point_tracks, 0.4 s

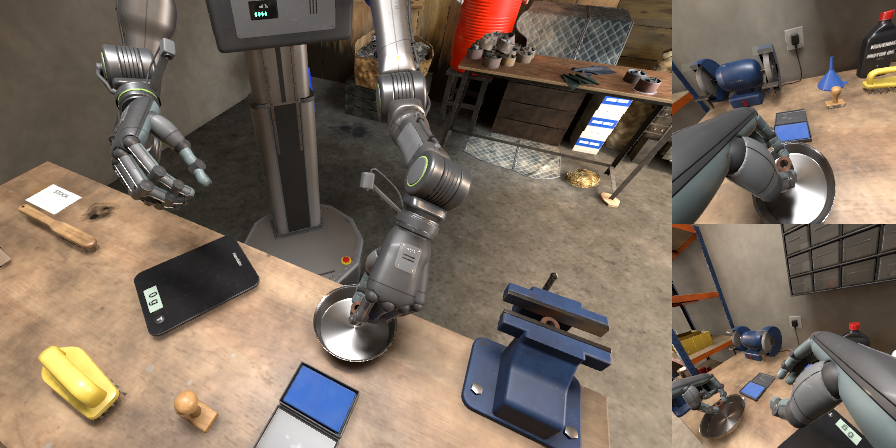R -227 -62 523, 67 70 24, -27 53 -80, 30, tips 18 32 148, 25 79 149, 5 80 149, -15 81 145, -33 83 130. L 36 143 561, -37 64 67, 18 -66 73, 9, tips 18 -36 147, 19 -73 149, 8 -53 75, -12 -51 67, -26 -49 61. Camera 1463, -1 -71 -71
0: (128.7, 125.0, 0.495)
1: (200.5, 176.9, 0.543)
2: (180.9, 190.7, 0.503)
3: (0.018, 0.032, 0.148)
4: (0.025, 0.079, 0.149)
5: (0.005, 0.080, 0.149)
6: (-0.015, 0.081, 0.145)
7: (-0.033, 0.083, 0.130)
10: (390.2, 268.7, 0.480)
11: (357.2, 300.3, 0.571)
12: (355.0, 314.9, 0.550)
13: (0.018, -0.036, 0.147)
14: (0.019, -0.073, 0.149)
15: (0.008, -0.053, 0.075)
16: (-0.012, -0.051, 0.067)
17: (-0.026, -0.049, 0.061)

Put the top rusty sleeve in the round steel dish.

0: (128.8, 125.0, 0.495)
1: (200.6, 176.9, 0.543)
2: (180.9, 190.8, 0.503)
3: (0.018, 0.031, 0.148)
10: (387.6, 285.9, 0.508)
11: (356.2, 315.7, 0.596)
12: (354.7, 325.6, 0.581)
13: (0.020, -0.047, 0.145)
14: (0.020, -0.063, 0.146)
17: (-0.026, -0.050, 0.061)
